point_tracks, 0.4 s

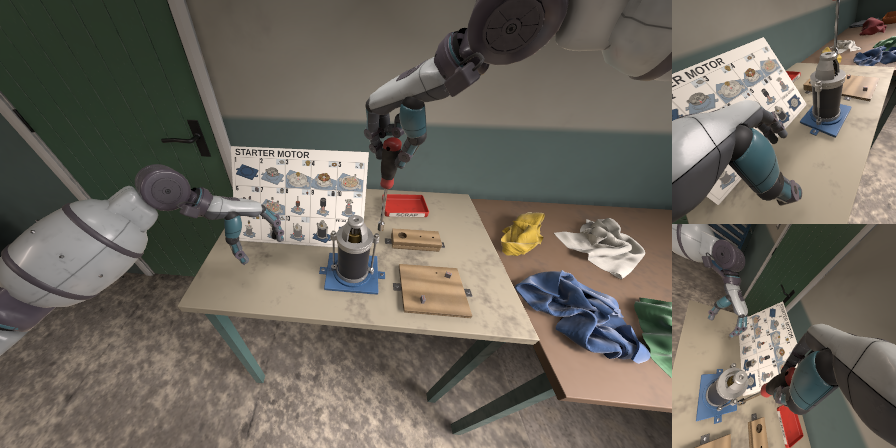R 105 -132 472, 9 61 79, -75 -48 46, 11, tips 22 37 152, 23 82 154, 9 55 79. L -197 56 647, 23 83 50, -66 52 -55, 84, tips 22 -6 153, 33 -110 155, 9 -110 154. Base. Camera 611, 0 -73 -69
0: (396.8, 88.4, 0.377)
1: (397.2, 156.8, 0.464)
2: (383.3, 151.0, 0.479)
3: (0.022, 0.037, 0.152)
4: (0.023, 0.082, 0.154)
5: (0.009, 0.055, 0.079)
10: (240.1, 204.5, 0.587)
11: (242.5, 256.2, 0.619)
12: (275.3, 233.7, 0.676)
13: (0.022, -0.006, 0.153)
14: (0.033, -0.110, 0.155)
15: (0.009, -0.110, 0.154)
base: (0.000, 0.000, 0.000)

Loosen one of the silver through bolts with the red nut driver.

0: (389.0, 86.8, 0.386)
1: (391.7, 156.3, 0.467)
2: (387.9, 150.9, 0.481)
3: (0.027, 0.077, 0.135)
4: (0.031, 0.041, 0.136)
10: (240.1, 204.5, 0.588)
11: (242.4, 256.2, 0.619)
12: (275.4, 233.6, 0.677)
13: (0.022, -0.005, 0.153)
14: (0.034, -0.110, 0.155)
15: (0.009, -0.111, 0.154)
